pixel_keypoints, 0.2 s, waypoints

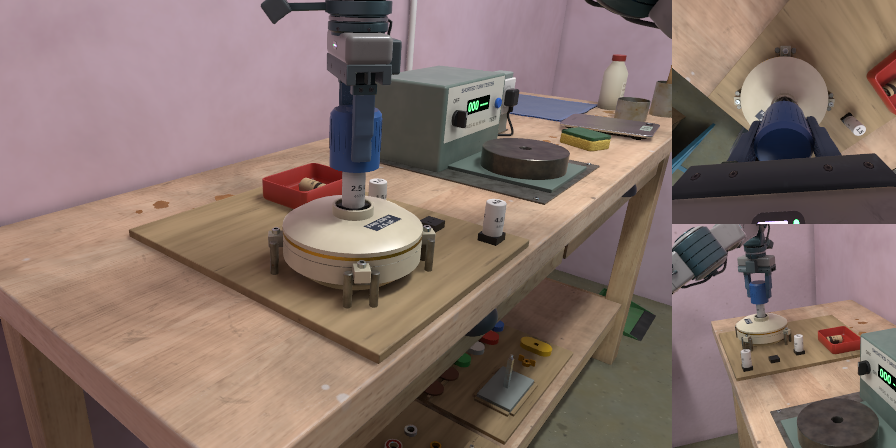R 21 -93 637, -2 92 39, -19 -39 90, 57. Camera 334, 2 -92 -39

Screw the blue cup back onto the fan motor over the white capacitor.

R520267525523437532510412515
